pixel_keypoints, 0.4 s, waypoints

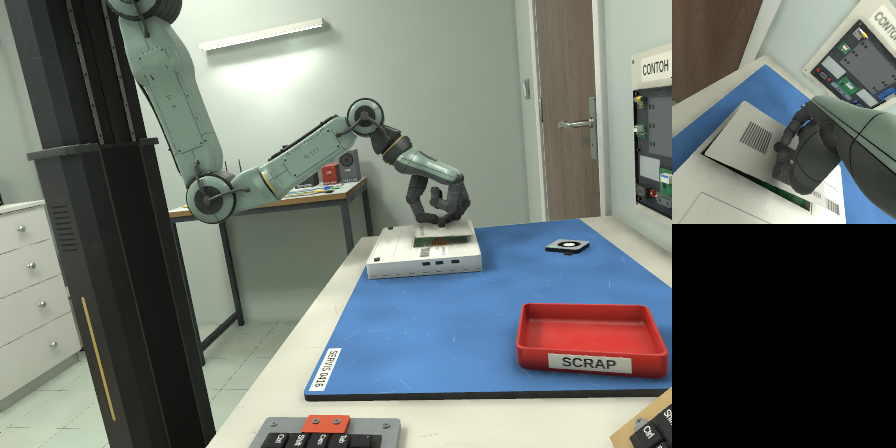R 215 1 969, 15 97 19, 96 -10 -25, 2, tips 22 39 128, 26 67 131, 8 54 76, -14 51 67. Base. Camera 273, -14 -97 -19

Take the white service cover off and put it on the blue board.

R622407412623504414632503416t502516493i502485491m500500500r500500500 B500500500
